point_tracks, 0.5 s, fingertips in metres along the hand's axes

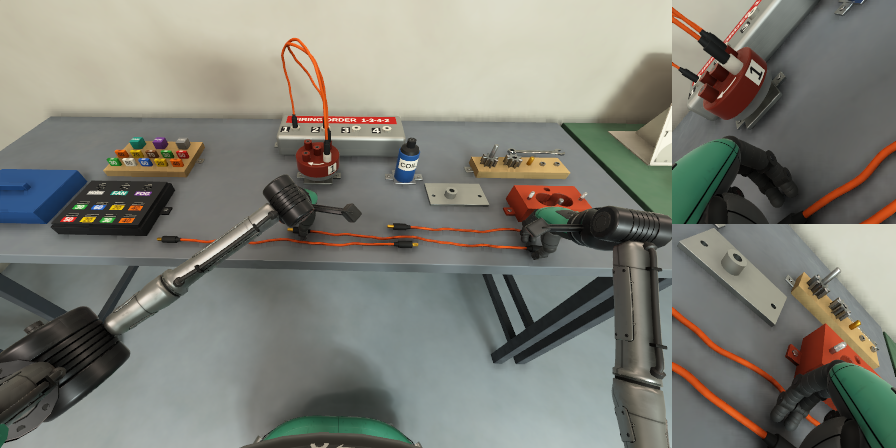R 430 48 599, 13 64 76, 10 -77 63, 29, tips 15 25 124, 24 68 125, 6 69 125, -10 40 66, -21 39 59. L -71 7 636, -12 62 78, -10 77 -63, 28, tips 15 -25 124, 24 -69 126, 6 -69 125, -10 -40 66, -21 -39 60. Base. Camera 497, 0 -66 -75
0: (559.5, 207.4, 0.507)
1: (536.2, 254.3, 0.583)
2: (528.4, 235.8, 0.614)
3 thumb: (0.015, 0.025, 0.124)
4 index: (0.024, 0.068, 0.125)
5 middle: (0.006, 0.069, 0.125)
6 ring: (-0.010, 0.040, 0.066)
7 little: (-0.021, 0.039, 0.059)
10: (306.4, 189.1, 0.542)
11: (302.5, 234.3, 0.620)
12: (306.0, 218.1, 0.651)
13 thumb: (0.015, -0.025, 0.124)
14 index: (0.024, -0.069, 0.126)
15 middle: (0.006, -0.069, 0.125)
16 ring: (-0.010, -0.040, 0.066)
17 little: (-0.021, -0.039, 0.060)
base: (0.000, 0.000, 0.000)

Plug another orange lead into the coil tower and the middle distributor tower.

0: (558.9, 207.9, 0.509)
1: (534.8, 252.4, 0.588)
2: (528.8, 238.2, 0.612)
3 thumb: (0.015, 0.031, 0.124)
4 index: (0.024, 0.064, 0.125)
5 middle: (0.006, 0.063, 0.125)
10: (306.8, 189.2, 0.544)
11: (303.2, 232.4, 0.626)
12: (305.9, 219.9, 0.649)
13 thumb: (0.015, -0.030, 0.124)
14 index: (0.024, -0.061, 0.126)
15 middle: (0.006, -0.063, 0.125)
16 ring: (-0.010, -0.040, 0.065)
17 little: (-0.021, -0.039, 0.059)
